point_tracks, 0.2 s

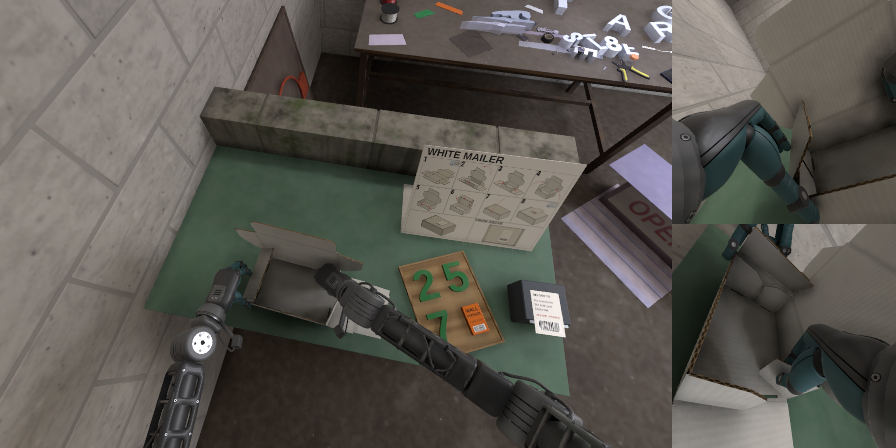R -21 172 838, 2 23 97, -75 -64 17, 0, tips 15 41 123, 17 52 126, 7 45 63, -10 43 55. L -245 147 789, 19 -5 98, -6 100 6, 74, tips 24 31 113, 18 -55 125, 4 -60 126, -10 -40 66. Base. Head -5 66. Camera 1738, 0 -41 -91
0: (325.5, 279.9, 0.722)
1: (330.3, 283.7, 0.837)
2: (325.2, 279.2, 0.840)
3: (0.015, 0.041, 0.123)
4: (0.017, 0.052, 0.126)
5: (0.007, 0.045, 0.063)
6: (-0.010, 0.043, 0.055)
10: (221.4, 287.7, 0.672)
11: (245.9, 292.6, 0.792)
12: (247.4, 259.2, 0.787)
13: (0.024, 0.031, 0.113)
14: (0.018, -0.055, 0.125)
15: (0.004, -0.060, 0.126)
16: (-0.010, -0.040, 0.066)
base: (0.000, 0.000, 0.000)
head: (-0.088, 1.151)

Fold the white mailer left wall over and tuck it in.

0: (326.7, 282.2, 0.736)
1: (331.7, 286.4, 0.850)
2: (326.7, 281.9, 0.854)
3: (0.021, 0.074, 0.104)
4: (0.025, 0.016, 0.103)
10: (222.1, 286.1, 0.674)
11: (246.5, 290.2, 0.794)
12: (247.9, 258.7, 0.788)
13: (0.028, 0.029, 0.115)
16: (-0.010, -0.040, 0.065)
